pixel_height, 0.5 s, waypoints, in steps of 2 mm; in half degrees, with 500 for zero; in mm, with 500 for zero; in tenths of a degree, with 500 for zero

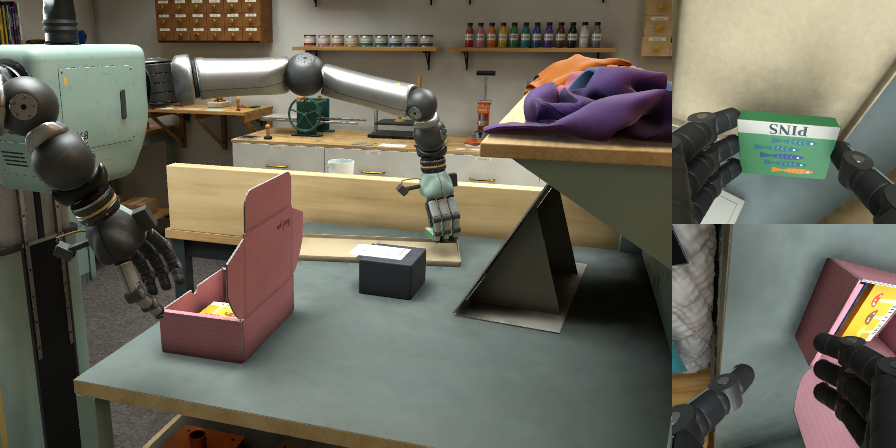R -256 358 932, 40 88 25, -5 -25 97, 47, tips 0 -33 145, 23 32 147, 0 32 146, -23 31 147. L 250 446 1591, 14 99 1, -18 1 98, 69, tips 0 46 145, 23 -42 147, 0 -41 146, -23 -42 146. Base. Camera 1352, 0 26 96, 100 0 0

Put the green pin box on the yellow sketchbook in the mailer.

R158292497500500500501t500500500i500500500m500500500r500500500 L438220463500500500484t500486499i500505500m500509499r500509499 B500500500
